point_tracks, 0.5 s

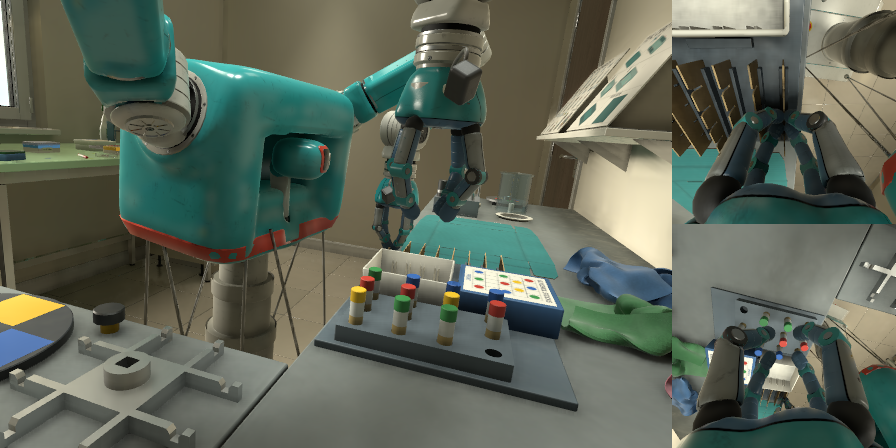R 91 -19 412, -8 97 22, -65 -22 73, 31, tips 0 -22 123, 22 0 123, 0 22 123, -22 0 123. L 107 37 803, -8 97 23, -90 3 -44, 5, tips 0 9 124, 9 0 124, 0 -9 124, -9 0 124. Base. Camera 250, 8 -97 -22
0: (443.5, 76.8, 0.386)
1: (448.5, 208.9, 0.394)
2: (407.0, 199.4, 0.431)
3: (0.000, -0.022, 0.123)
4: (0.022, 0.000, 0.123)
5: (0.000, 0.022, 0.123)
6: (-0.022, 0.000, 0.123)
10: (397.8, 180.5, 0.775)
11: (385.3, 242.5, 0.798)
12: (395.9, 241.9, 0.809)
13: (0.000, 0.009, 0.124)
14: (0.009, 0.000, 0.124)
15: (0.000, -0.009, 0.124)
16: (-0.009, 0.000, 0.124)
base: (0.000, 0.000, 0.000)

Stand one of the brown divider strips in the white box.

0: (443.8, 76.9, 0.386)
1: (448.9, 209.0, 0.394)
2: (407.1, 199.4, 0.431)
10: (400.3, 156.6, 0.764)
11: (388.5, 220.3, 0.786)
12: (397.3, 220.0, 0.795)
13: (0.000, -0.006, 0.115)
14: (-0.009, 0.000, 0.112)
15: (0.000, 0.013, 0.110)
16: (0.010, 0.000, 0.111)
